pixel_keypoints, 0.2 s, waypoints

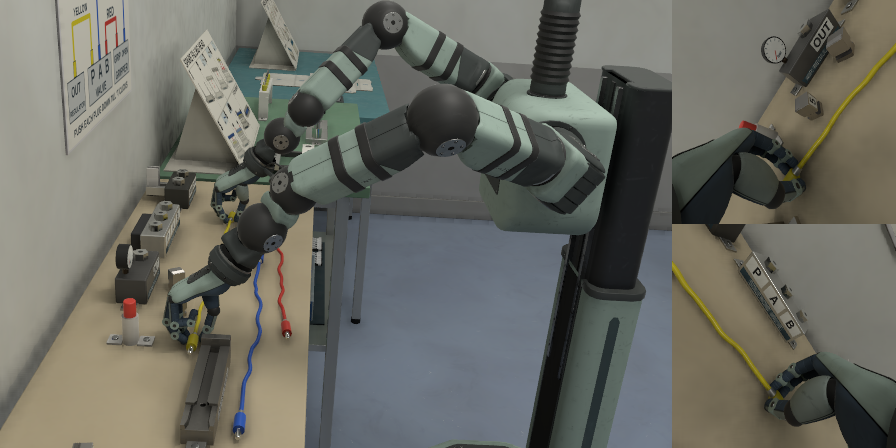R -211 -15 1575, -6 87 48, -100 -6 -3, 8, tips 13 28 105, 20 48 105, 6 51 105, -8 34 54. L -212 163 1151, -8 96 29, 100 7 3, 13, tips 13 -23 104, 20 -48 105, 5 -49 105, -9 -34 55. Base. Camera 621, 7 -92 -39

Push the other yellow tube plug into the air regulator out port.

R395406500400488500390487500t502520491i498490496m499490495r500500498 L358550500366666500347664500t500501500i500505500m500500500r500500500 B500500500
